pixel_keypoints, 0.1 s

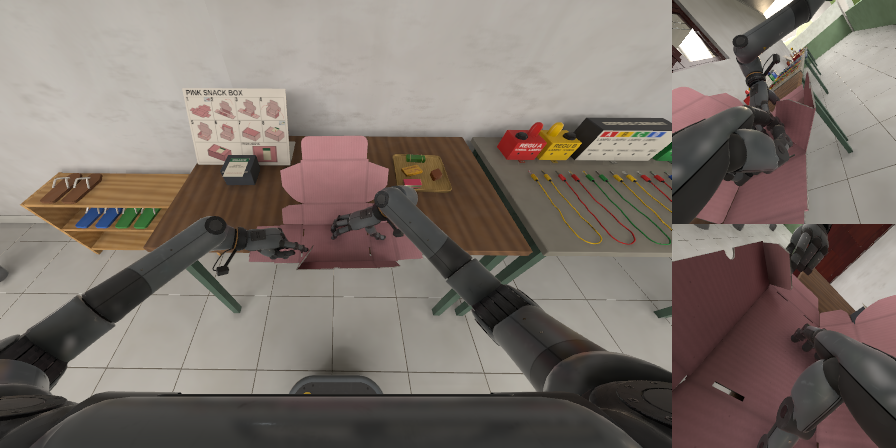R 75 47 791, -1 57 82, -100 -7 4, 96, tips 17 -37 106, 32 130 106, 6 131 107, -20 131 104. L -155 95 711, 36 50 79, -89 43 14, 0, tips 35 -77 95, 30 -112 120, 6 -40 65, -13 -38 59. Base. Head 0 52. Camera 1426, 0 -62 -78

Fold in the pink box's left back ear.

R524492514537525511504521512t499503502m500490505r500500500 L416513508438541508443537510t500500500i500501500m500500500r500500500 B500500500
